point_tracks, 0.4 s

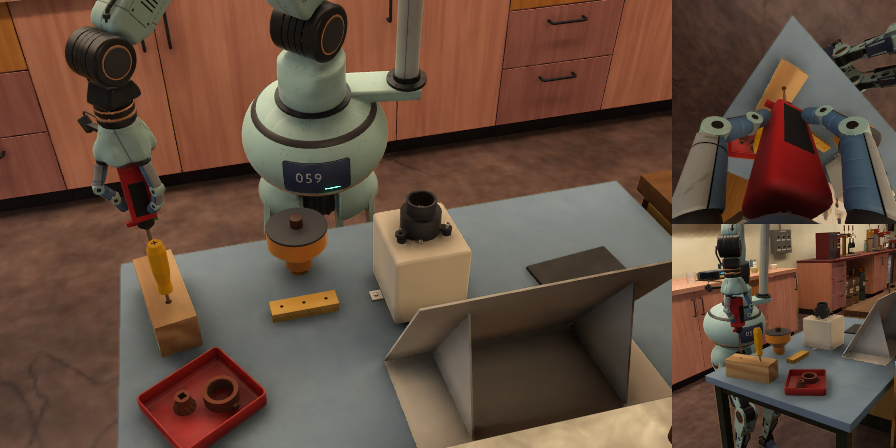R -322 -40 1148, 4 79 62, 92 -28 29, 41, tips 0 -25 146, 25 16 146, -26 16 146. Base. Camera 886, -3 -79 -61
0: (121.2, 135.5, 1.073)
1: (119.4, 203.7, 1.139)
2: (156.3, 193.9, 1.156)
3: (0.000, -0.025, 0.146)
4: (0.025, 0.016, 0.146)
5: (-0.026, 0.016, 0.146)
base: (0.000, 0.000, 0.000)

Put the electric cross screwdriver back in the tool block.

0: (125.5, 140.9, 1.081)
1: (126.5, 207.0, 1.148)
2: (154.2, 200.1, 1.162)
3: (0.000, -0.006, 0.137)
4: (-0.015, 0.001, 0.121)
5: (0.013, 0.000, 0.122)
